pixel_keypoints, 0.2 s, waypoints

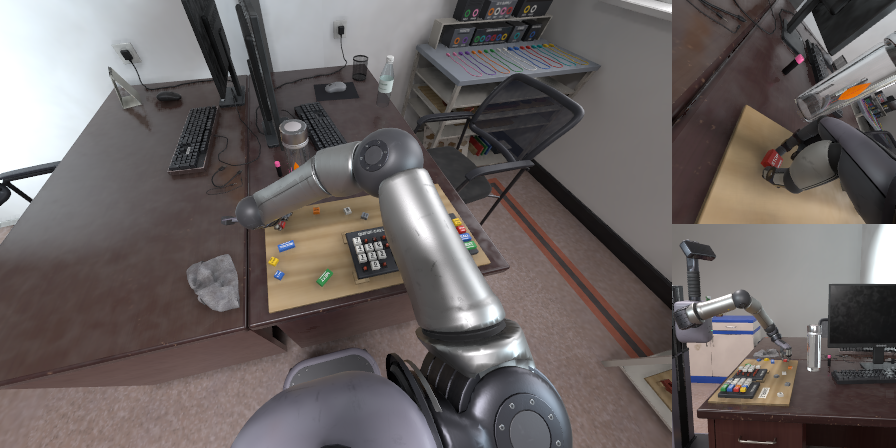R -163 -3 663, 0 57 82, 19 -81 56, 9, tips 13 23 105, 13 53 106, 6 36 62, -8 34 55. Base. Camera 572, 0 -57 -82

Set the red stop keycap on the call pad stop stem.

R440443442448492454450484447t501507498i501493498m500500498r500500497 B500500500
